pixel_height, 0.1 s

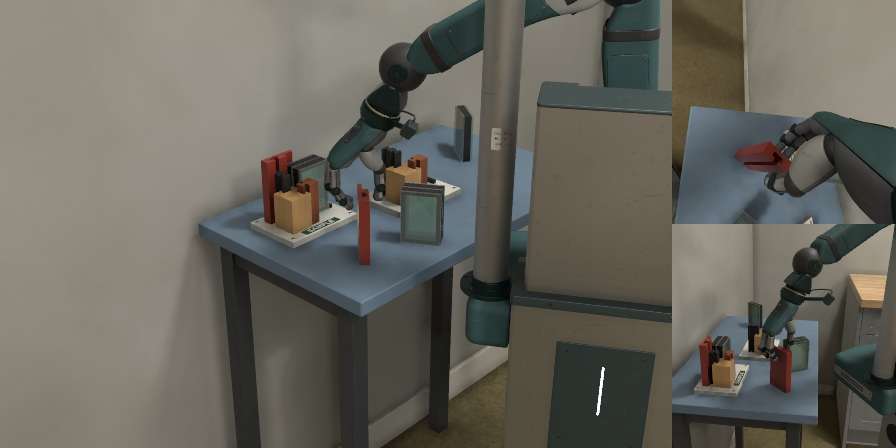R 28 670 1460, 22 97 14, -98 22 4, 33, tips 15 23 124, 24 71 126, 6 71 125. Base. Camera 781, -1 44 90, 100 2 0

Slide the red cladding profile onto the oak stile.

R361196111500500500495t500505500i500494500m500496500 B500500500
